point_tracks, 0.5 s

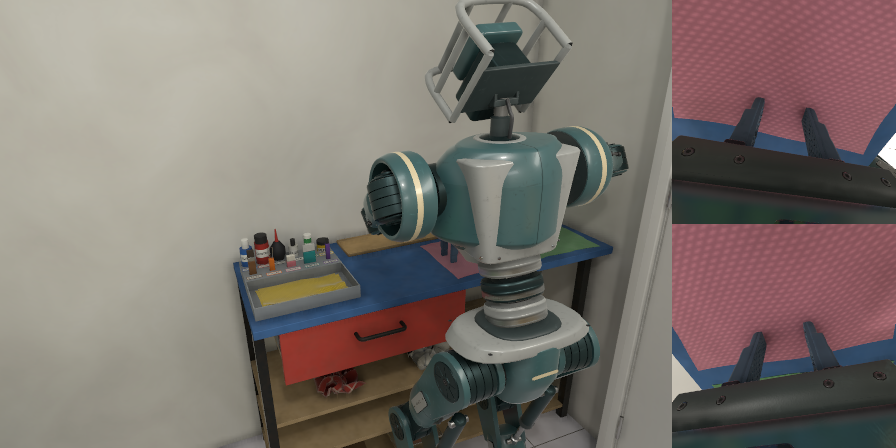R 532 72 1528, 7 92 37, -31 -34 89, 46. L 365 101 1483, 7 92 37, 31 34 -89, 46. Base. Camera 685, -6 -93 -37
0: (497.1, 210.9, 1.483)
1: (501.0, 248.4, 1.499)
2: (488.7, 240.9, 1.557)
10: (449.0, 219.9, 1.438)
11: (453.5, 258.5, 1.454)
12: (442.7, 250.3, 1.513)
base: (0.000, 0.000, 0.000)

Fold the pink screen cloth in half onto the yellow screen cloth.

0: (497.1, 211.7, 1.484)
1: (500.5, 248.9, 1.502)
2: (489.1, 242.0, 1.556)
10: (449.1, 221.1, 1.440)
11: (453.2, 259.3, 1.458)
12: (443.2, 251.8, 1.512)
